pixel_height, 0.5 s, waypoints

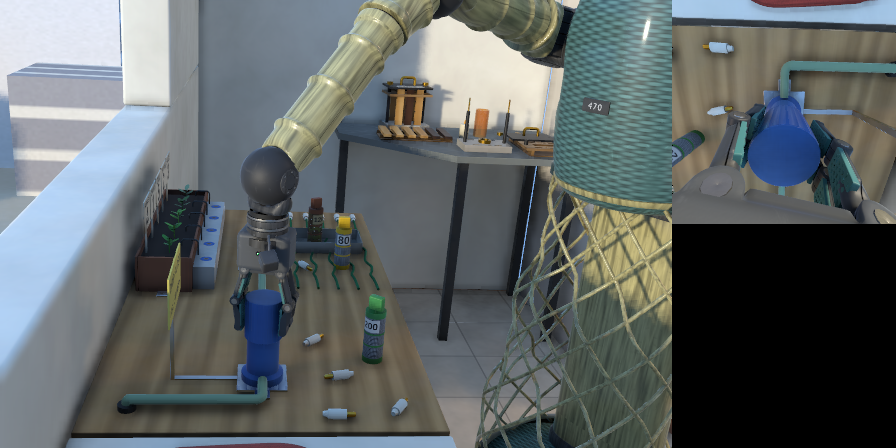R -81 522 1043, 0 100 0, -99 0 17, 57. Camera 633, 2 33 95, 100 -6 0

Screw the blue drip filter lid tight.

R263317111500503500533
